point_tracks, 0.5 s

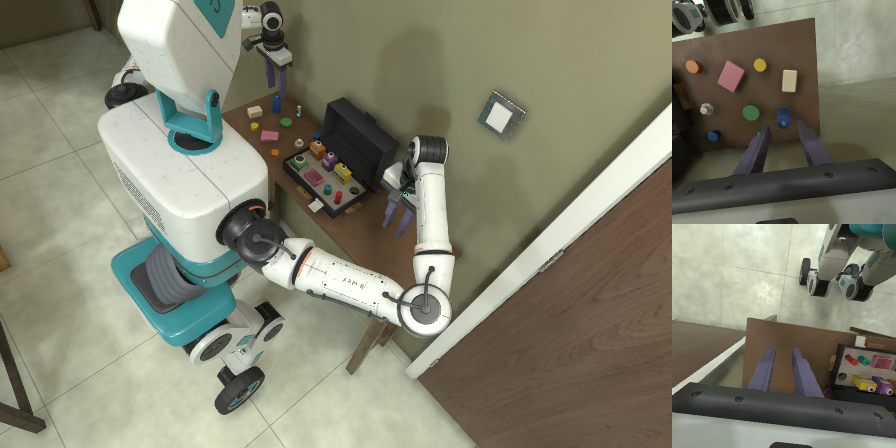R 141 9 985, -14 57 81, -66 -66 35, 30. L -201 -462 1382, -6 52 85, -66 -66 36, 50. Base. Camera 980, 14 -57 -81
0: (406.8, 195.9, 0.888)
1: (400.2, 233.4, 0.976)
2: (385.7, 219.8, 0.994)
10: (273.5, 57.3, 1.280)
11: (269.9, 82.3, 1.394)
12: (282.3, 93.4, 1.369)
base: (0.000, 0.000, 0.000)

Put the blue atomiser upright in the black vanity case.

0: (406.7, 195.8, 0.888)
1: (400.1, 233.4, 0.977)
2: (385.6, 219.8, 0.994)
10: (273.0, 65.6, 1.304)
11: (269.5, 89.5, 1.419)
12: (281.6, 100.6, 1.393)
